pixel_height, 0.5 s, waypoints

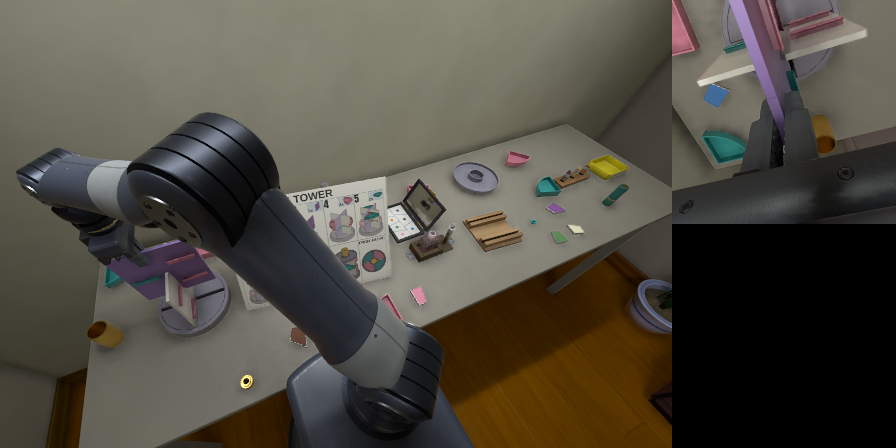R -403 509 312, 0 100 0, 37 0 -93, 5. Base. Camera 760, 0 78 62, 100 0 0

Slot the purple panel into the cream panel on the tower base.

R157273185500500500495 B500500500
